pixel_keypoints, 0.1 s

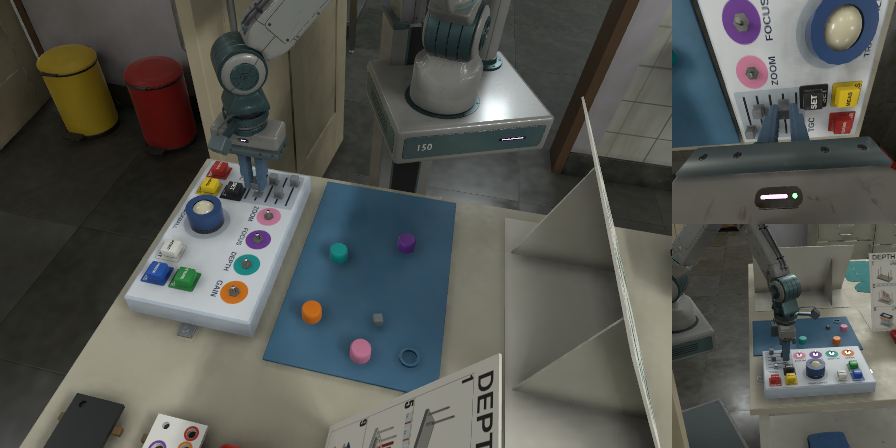R -141 -75 860, -2 68 73, -97 -18 15, 13. Camera 645, 1 -68 -73

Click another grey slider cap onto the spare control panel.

R412356508425441508414438506
